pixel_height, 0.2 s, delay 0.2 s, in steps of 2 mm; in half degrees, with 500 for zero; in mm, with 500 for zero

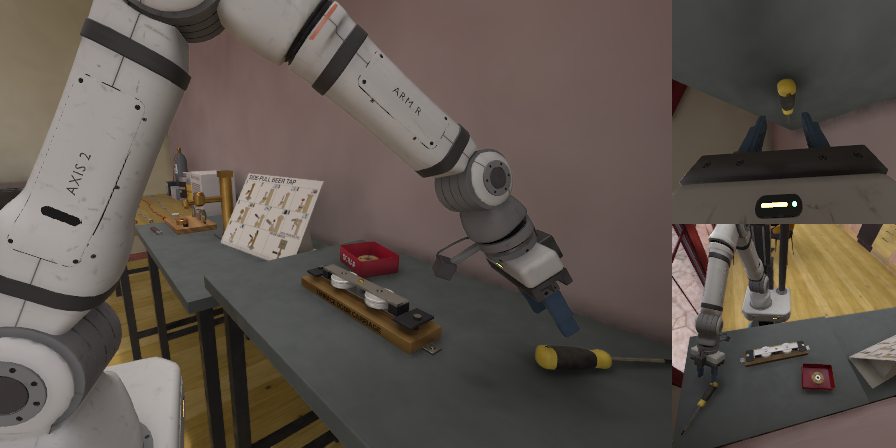R 297 228 413, 58 81 3, -4 -1 100, 50. Camera 1170, 0 24 97, 100 0 0

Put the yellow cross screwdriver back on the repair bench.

R541297483500500500500
